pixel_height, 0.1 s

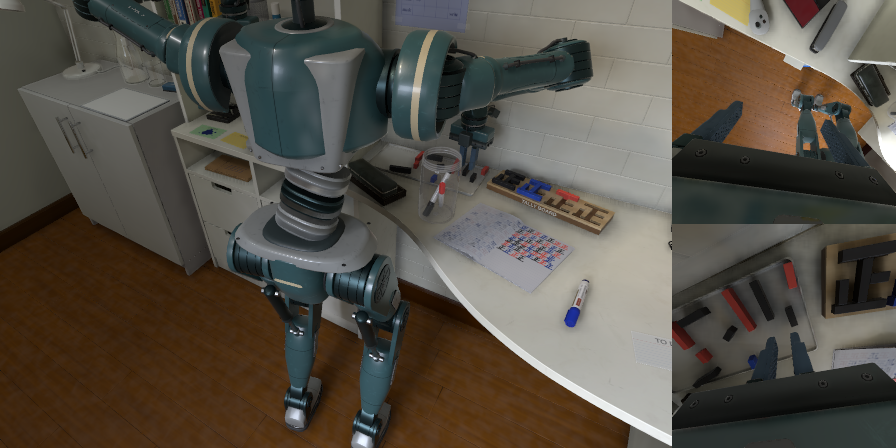R 345 691 1106, 1 100 0, 75 -1 -66, 19. L -269 402 1189, 0 100 0, 92 0 -38, 110. Base. Camera 756, -3 63 78, 100 5 0

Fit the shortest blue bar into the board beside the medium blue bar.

R449164058500498500500 L243064355 B500500500
